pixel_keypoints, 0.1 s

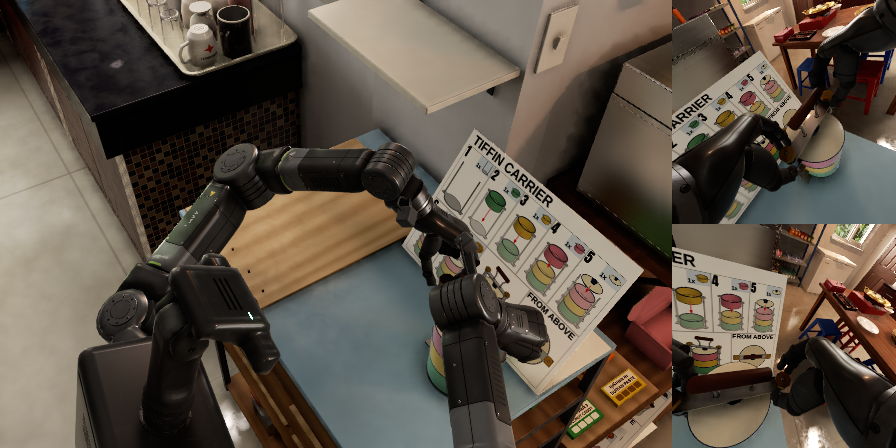R 268 179 1055, -1 45 89, 100 0 2, 31, tips 14 24 124, 23 70 125, 6 70 125, -10 41 58, -22 41 52. L 187 93 1139, -1 87 50, -100 0 -2, 31, tips 15 -24 125, 24 -69 126, 6 -70 125, -10 -41 58, -22 -41 52. Base. Camera 1088, 1 -69 -73

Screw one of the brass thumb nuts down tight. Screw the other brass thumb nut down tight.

R698629502654679491682659508t501499500i501502500m500502500r500499506l500500504 L605492496594590491621573506t500501500i500499500m500499500r500501506l500501504 B500500500
